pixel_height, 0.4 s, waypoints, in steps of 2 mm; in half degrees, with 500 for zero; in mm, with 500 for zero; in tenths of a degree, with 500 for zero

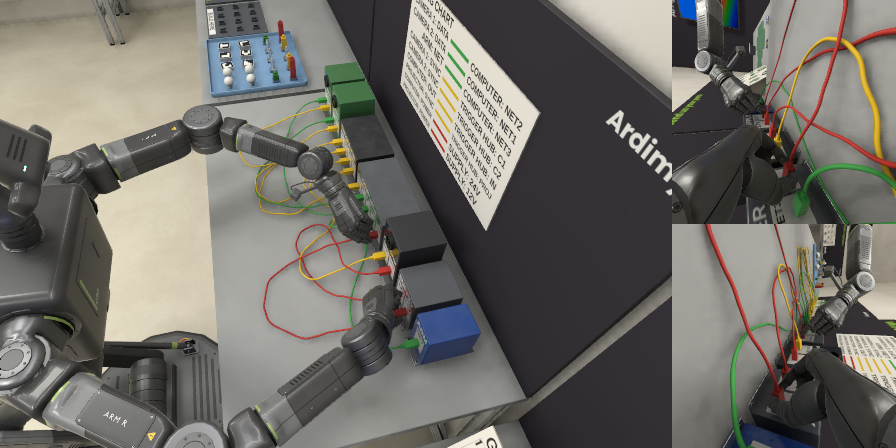R 137 846 437, 66 70 26, -36 0 93, 5, tips 21 33 124, 16 60 126, 7 45 62, -10 43 56, -22 42 50. L 84 846 654, 69 72 3, -5 0 100, 4, tips 20 -34 123, 16 -62 126, 7 -45 62, -10 -43 56, -21 -42 51. Base. Camera 1777, 0 78 63, 100 0 0

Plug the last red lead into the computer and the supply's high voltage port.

R386311477500500500506t497496500i500505500m500499504r500498504l501498503 L357228477500500500503t500501500i500498499m500500500r500500500l501501501
